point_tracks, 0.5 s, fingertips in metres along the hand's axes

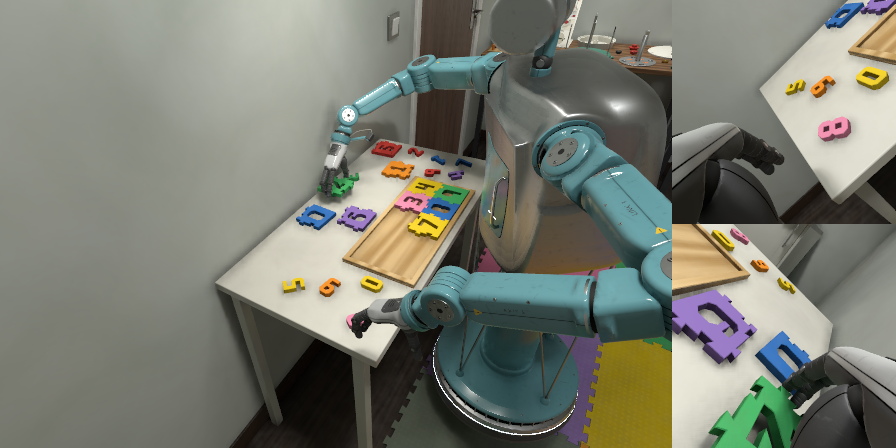R 1 -126 1360, 4 81 58, -53 51 -67, 96, tips 15 -18 120, 21 101 125, 4 91 125. L 101 224 788, 7 80 60, 84 28 -46, 96, tips 15 12 123, 21 -106 124, 4 -106 125. Base. Camera 766, -7 -79 -61
0: (333.6, 151.3, 1.290)
1: (344.4, 176.8, 1.399)
2: (325.6, 192.7, 1.321)
3 thumb: (0.015, -0.018, 0.120)
4 index: (0.021, 0.101, 0.125)
5 middle: (0.004, 0.091, 0.125)
10: (388.6, 297.0, 0.716)
11: (416.2, 353.3, 0.761)
12: (361.4, 328.2, 0.815)
13 thumb: (0.015, 0.012, 0.123)
14 index: (0.021, -0.106, 0.124)
15 middle: (0.004, -0.106, 0.125)
base: (0.000, 0.000, 0.000)

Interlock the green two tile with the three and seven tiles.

0: (354.6, 150.5, 1.231)
1: (364.3, 177.0, 1.340)
2: (345.9, 193.9, 1.263)
3 thumb: (0.015, -0.017, 0.120)
5 middle: (0.004, 0.088, 0.125)
10: (388.5, 296.8, 0.716)
11: (416.2, 353.2, 0.761)
12: (361.4, 328.1, 0.815)
